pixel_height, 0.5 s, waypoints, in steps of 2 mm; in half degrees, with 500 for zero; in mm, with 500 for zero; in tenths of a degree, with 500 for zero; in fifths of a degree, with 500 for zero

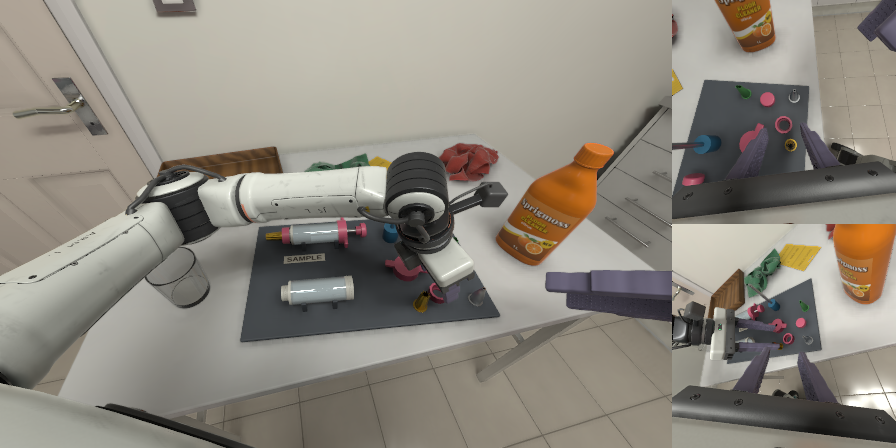R 306 296 169, -50 71 50, 79 61 -7, 51. L 188 399 253, 40 91 14, 32 1 -95, 59. Base. Head 14 45. Camera 1360, 0 71 71, 100 0 0

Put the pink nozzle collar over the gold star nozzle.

R568290532500500500500 L439289455499499500500 B500500500
